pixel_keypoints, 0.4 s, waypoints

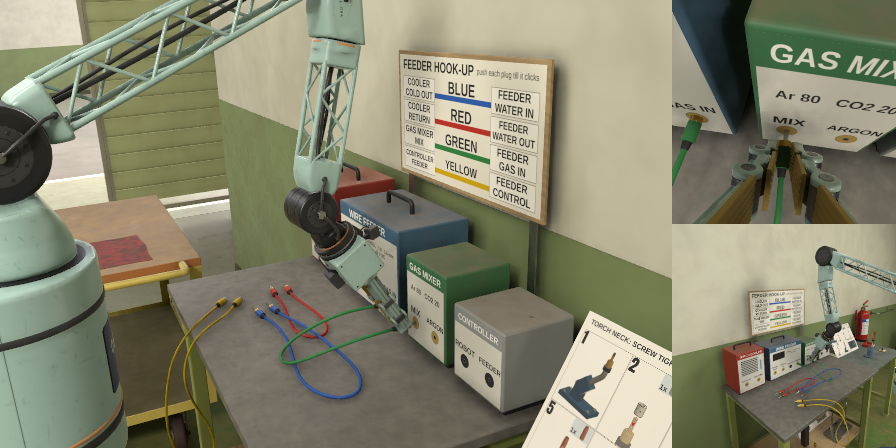R 136 208 1437, 55 70 46, 41 26 -87, 16. Camera 726, -5 -95 -31

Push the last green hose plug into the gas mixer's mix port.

R541583505567635500572639510
